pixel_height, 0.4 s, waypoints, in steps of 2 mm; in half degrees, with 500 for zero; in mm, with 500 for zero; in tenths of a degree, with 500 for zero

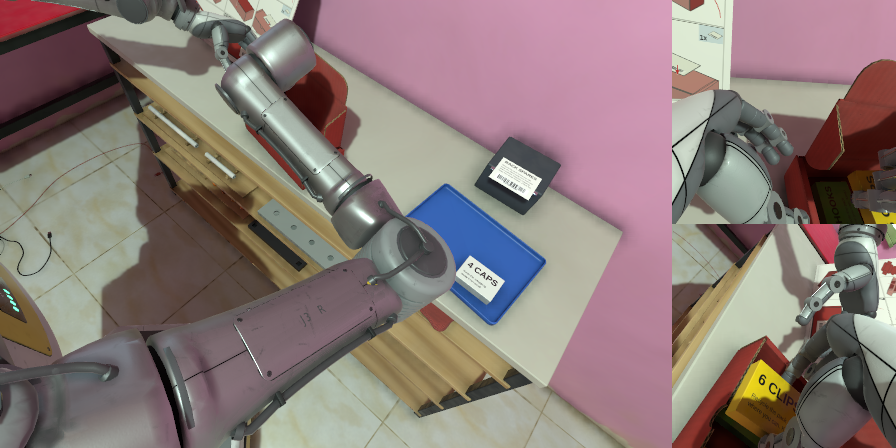R -78 523 594, 24 95 18, -63 1 78, 33, tips 13 15 134, 17 81 136, 7 48 67, -11 47 60. L -139 513 696, 47 64 -60, -71 -13 -69, 53, tips 13 -16 134, 25 -86 135, 7 -86 135, -12 -86 131. Base. Camera 1372, 7 84 53, 100 -9 0

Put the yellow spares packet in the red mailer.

R280116410501500500485t501511499i501489498m500500500r500499500 L251073430500500500501t500500500i500500500m500500500r500500500 B500500500
